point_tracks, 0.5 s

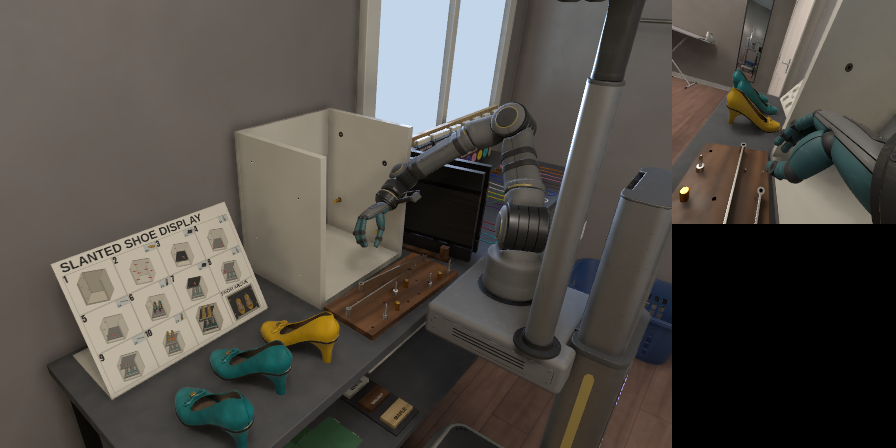R 90 50 1252, -4 100 -5, -91 -5 -41, 22, tips 13 22 104, 20 56 105, 5 56 105. Base. Camera 773, 2 -89 -45
0: (370.6, 196.7, 1.258)
1: (376.1, 242.4, 1.260)
2: (362.2, 241.9, 1.243)
3: (0.013, 0.022, 0.104)
4: (0.020, 0.056, 0.105)
5: (0.005, 0.056, 0.105)
base: (0.000, 0.000, 0.000)

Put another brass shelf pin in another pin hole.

0: (395.9, 211.9, 1.244)
1: (399.9, 253.1, 1.292)
2: (389.3, 256.7, 1.266)
5: (0.005, 0.057, 0.105)
base: (0.000, 0.000, 0.001)
